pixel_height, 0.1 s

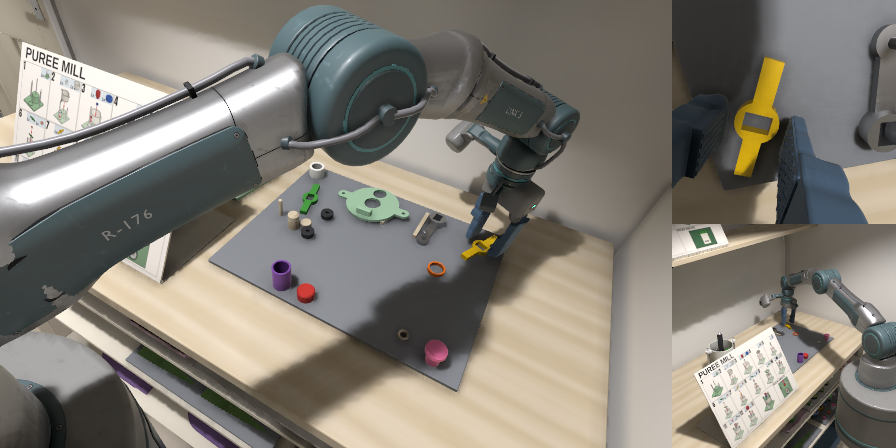R 301 509 545, -5 100 8, -57 -10 82, 39. Base. Camera 546, 4 68 73, 100 -6 0

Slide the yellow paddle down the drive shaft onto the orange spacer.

R474236026500500500500 B500500500
